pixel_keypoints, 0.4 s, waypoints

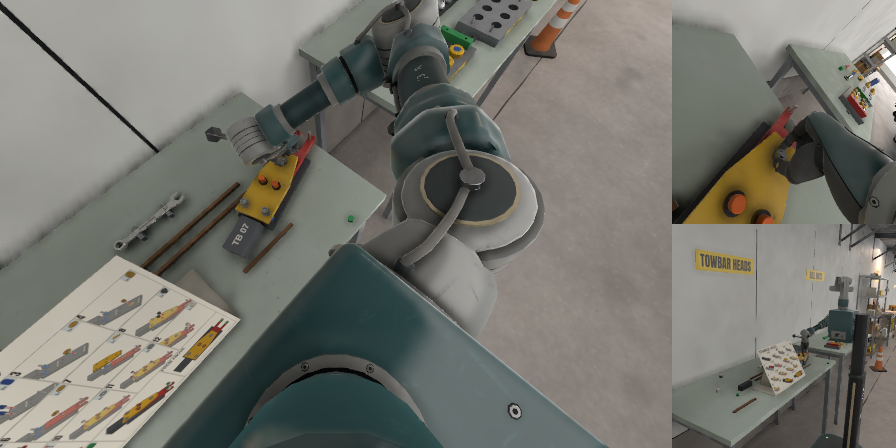R -154 -185 688, 0 36 93, 24 -90 35, 3, tips 15 34 124, 15 60 126, 7 44 63, -10 42 57, -21 41 51. Base. Head -49 69. Camera 640, 0 -36 -93

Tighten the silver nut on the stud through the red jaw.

R434356499442404503448401494t502517494i504481493m500500500r501500500l501499501 B500500500 E504500
